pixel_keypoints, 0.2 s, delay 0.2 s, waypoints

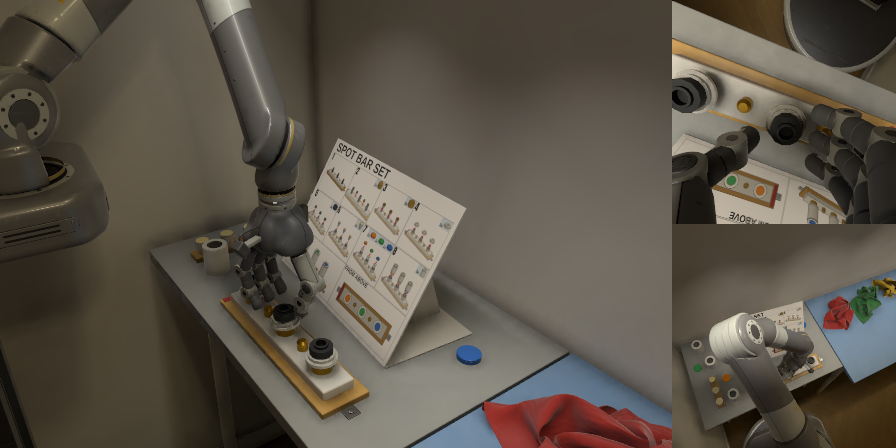R -89 126 1006, 2 89 45, -78 -26 56, 52, tips 0 -38 176, 30 36 178, 0 37 178, -30 36 178. Camera 664, -2 -90 -45

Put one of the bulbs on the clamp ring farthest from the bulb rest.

R438490523460587530427576513t500505499i500498500m500497499r500498500
